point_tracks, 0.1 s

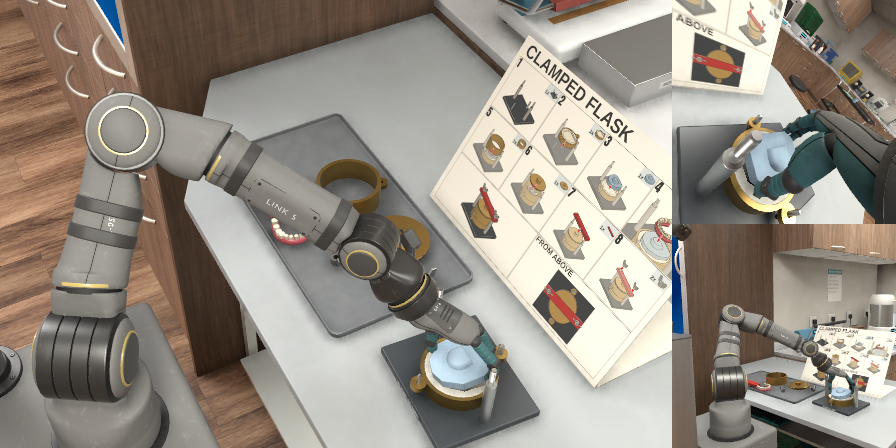R 162 174 1195, 14 66 74, 85 30 -43, 72, tips 13 0 105, 18 84 105, 4 84 105. Base. Camera 1038, 0 -70 -72
0: (455.6, 301.5, 1.106)
1: (427.7, 344.1, 1.214)
2: (491.8, 369.5, 1.175)
3: (0.013, 0.000, 0.105)
4: (0.018, 0.084, 0.105)
5: (0.004, 0.084, 0.105)
base: (0.000, 0.000, 0.000)

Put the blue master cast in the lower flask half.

0: (463.2, 300.5, 1.112)
1: (432.8, 347.2, 1.213)
2: (486.6, 370.2, 1.183)
3: (0.014, 0.019, 0.104)
4: (0.017, 0.072, 0.107)
5: (0.004, 0.077, 0.106)
